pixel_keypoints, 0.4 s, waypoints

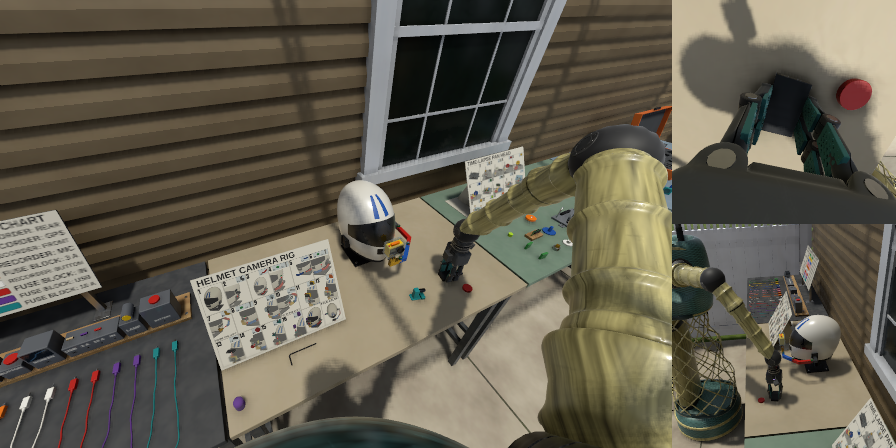R 459 199 1071, 1 76 65, 21 63 -74, 39. Base. Head -15 40. Camera 1684, 0 -77 -64

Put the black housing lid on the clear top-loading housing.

R621536487608560484615574492 B500500500
